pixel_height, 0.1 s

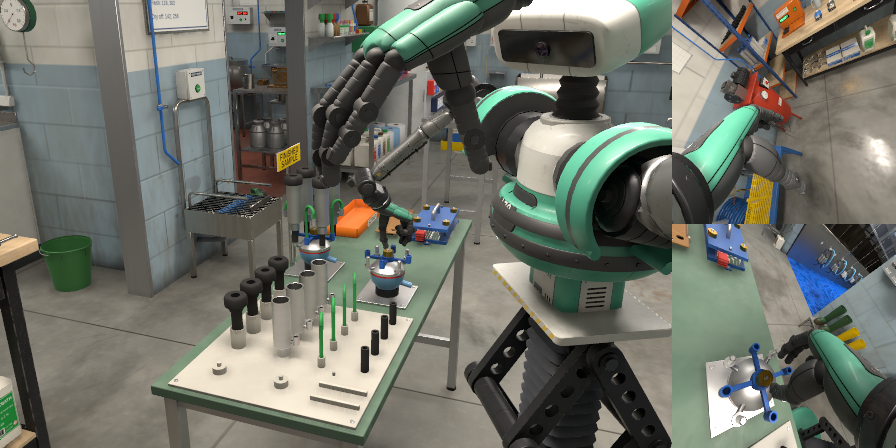R 159 622 1591, 1 100 0, 88 -1 47, 40, tips 15 19 125, 24 75 126, 6 73 126, -10 40 66, -21 39 59. L 52 112 453, 0 100 -1, 99 0 11, 96, tips 15 12 123, 21 -106 124, 4 -106 125, -13 -107 122, -28 -104 102. Base. Camera 780, 0 34 94, 100 1 0

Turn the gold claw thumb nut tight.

R388242156500473500495t500502500i500497499m500497500r500500500l501500500 L405161669 B500500500
